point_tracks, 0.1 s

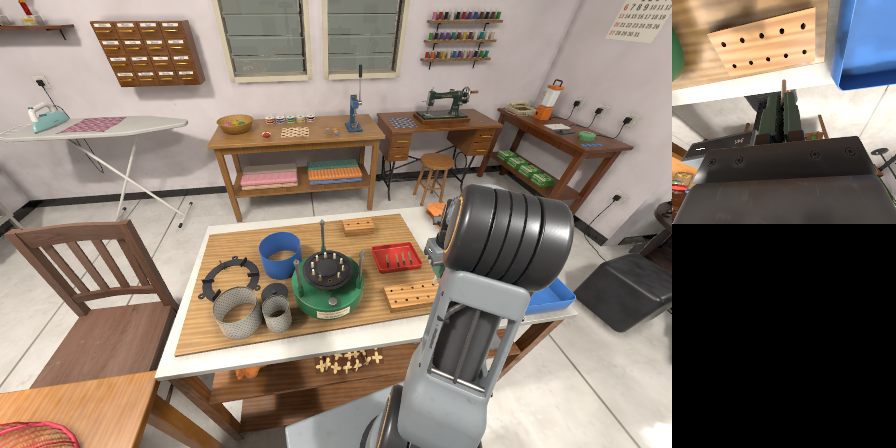R 288 125 717, 1 76 65, 98 -12 13, 6. Base. Camera 744, 0 -76 -64
0: (450.8, 236.9, 0.639)
1: (434.3, 268.9, 0.715)
2: (442.9, 267.6, 0.718)
base: (0.000, 0.000, 0.000)

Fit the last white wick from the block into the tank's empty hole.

0: (435.2, 237.4, 0.613)
1: (420.7, 270.5, 0.689)
2: (427.7, 269.4, 0.692)
